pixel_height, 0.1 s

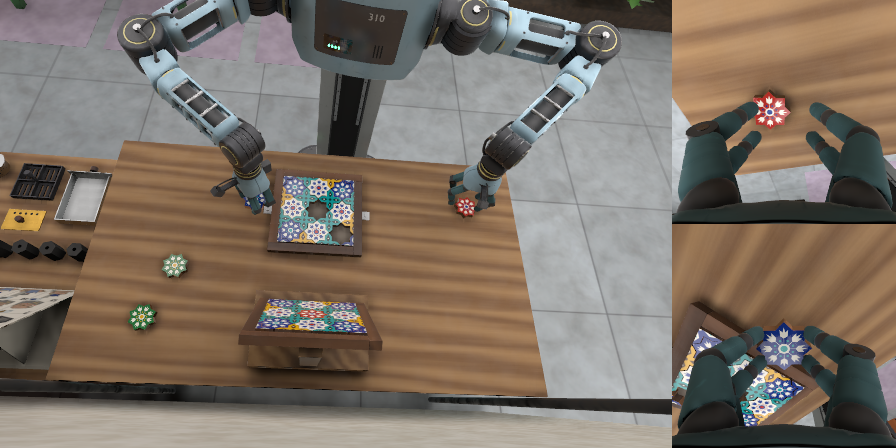R -134 836 447, 0 100 0, -60 0 80, 39, tips 19 -28 131, 19 28 131, -19 28 131, -19 -27 131. L 411 837 472, 0 100 0, -97 0 23, 52, tips 19 34 131, 19 -34 131, -19 -34 131, -19 34 131. Base. Camera 897, 7 91 42, 100 -8 0

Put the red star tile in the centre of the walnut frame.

R285208061500496500485t500510498i500484496m500484496r500517495 L472198055500501500501t500500500i500500500m500501500r500500500 B500500500
